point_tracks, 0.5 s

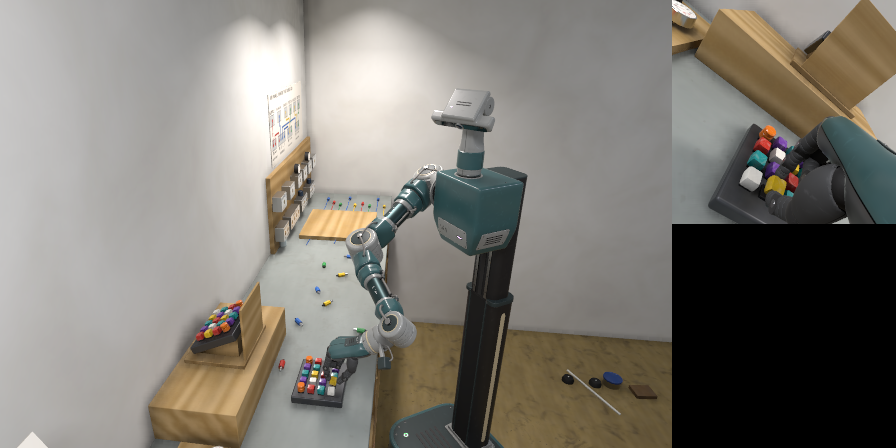R -6 394 1159, -27 86 44, -95 -31 3, 6, tips 15 31 124, 16 60 126, 7 44 66, -10 42 59, -21 41 54. Base. Camera 866, 0 -92 -39
0: (345.9, 341.9, 1.106)
1: (337.5, 378.2, 1.158)
2: (328.0, 375.0, 1.159)
3: (0.015, 0.031, 0.124)
4: (0.016, 0.060, 0.126)
5: (0.007, 0.044, 0.066)
6: (-0.010, 0.042, 0.059)
7: (-0.021, 0.041, 0.054)
base: (0.000, 0.000, 0.000)

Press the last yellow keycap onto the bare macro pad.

0: (346.2, 344.8, 1.110)
1: (336.4, 380.4, 1.162)
2: (329.0, 377.9, 1.163)
3: (0.016, 0.037, 0.123)
4: (0.017, 0.054, 0.124)
6: (-0.010, 0.041, 0.059)
